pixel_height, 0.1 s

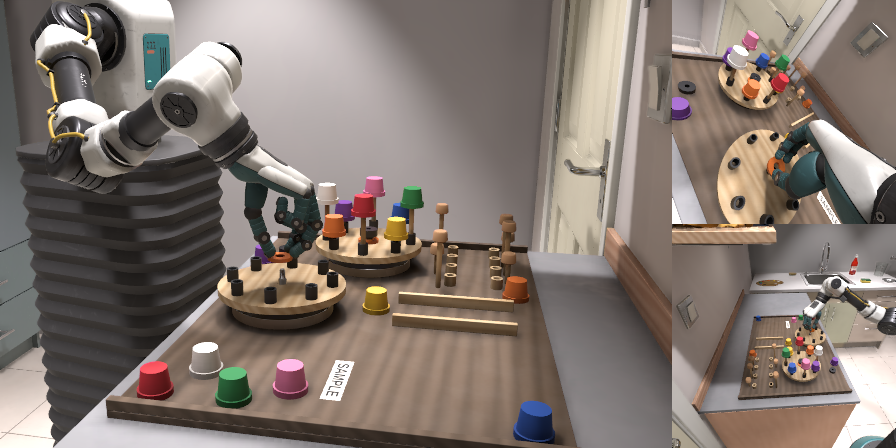R -69 255 824, 0 100 0, 95 0 31, 14, tips 15 32 124, 23 60 125, 6 63 125, -10 43 56, -22 42 51. Base. Camera 350, 0 26 96, 100 0 0

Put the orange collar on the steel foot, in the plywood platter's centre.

R281247093500500500486t501509497i499497499m500495498r500499501l501500501 B500500500
